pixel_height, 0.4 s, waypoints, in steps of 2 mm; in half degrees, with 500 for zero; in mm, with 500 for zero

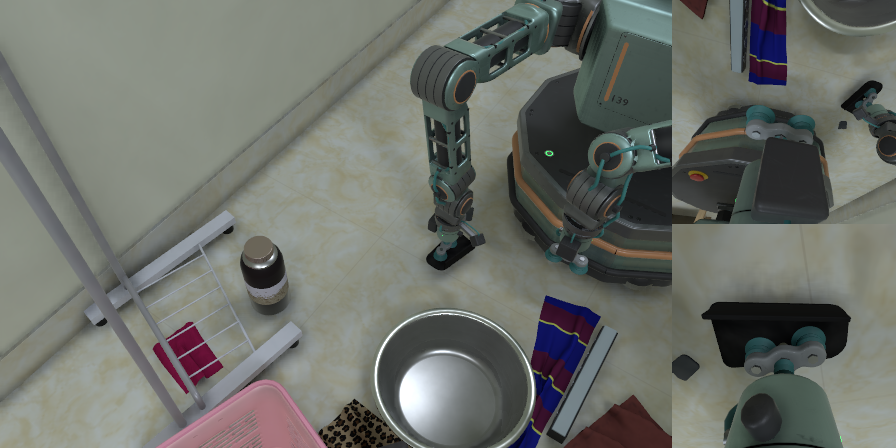R 208 1196 886, 0 100 0, -60 0 -80, 0. L 385 943 663, 0 100 0, -80 0 60, 40. Camera 1231, -4 77 63, 100 5 0

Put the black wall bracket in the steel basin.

R449251053499524500500 L565260144
